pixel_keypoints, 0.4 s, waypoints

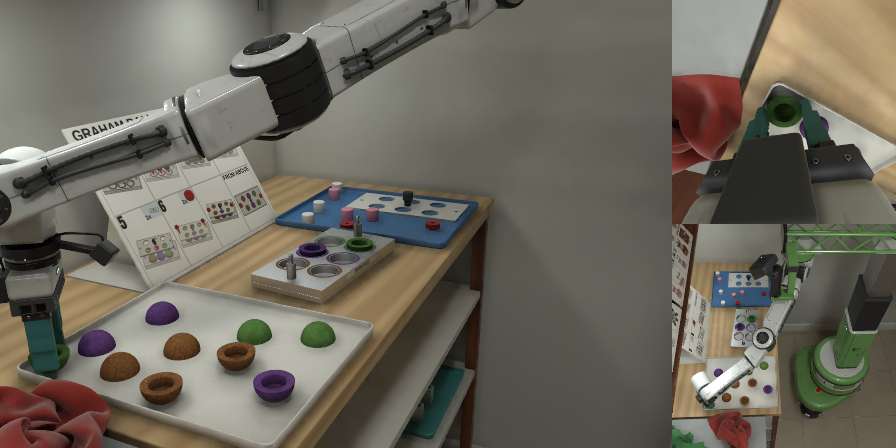R -370 163 824, 1 95 32, -27 -30 91, 48. Base. Camera 448, -1 -95 -32

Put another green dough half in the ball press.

R214512509225658511231626505 B500500500
